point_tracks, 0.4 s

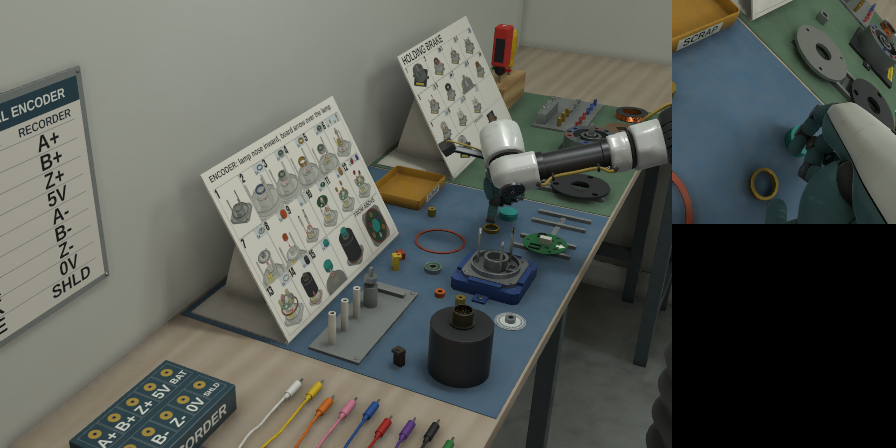R 313 -17 1687, 0 89 46, 32 -44 84, 28, tips 16 17 107, 16 76 108, 6 43 74, -10 40 66, -21 39 60. Base. Camera 797, 0 -89 -46
0: (497.9, 158.9, 1.632)
1: (490.5, 219.8, 1.667)
2: (494.4, 209.6, 1.707)
3: (0.016, 0.017, 0.107)
4: (0.016, 0.076, 0.108)
5: (0.006, 0.043, 0.074)
6: (-0.010, 0.040, 0.066)
7: (-0.021, 0.039, 0.060)
base: (0.000, 0.000, 0.000)

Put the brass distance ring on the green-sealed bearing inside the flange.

0: (497.3, 162.0, 1.635)
1: (489.8, 222.7, 1.670)
2: (493.7, 212.3, 1.711)
4: (0.016, 0.077, 0.108)
5: (0.006, 0.044, 0.075)
base: (0.000, 0.000, 0.001)
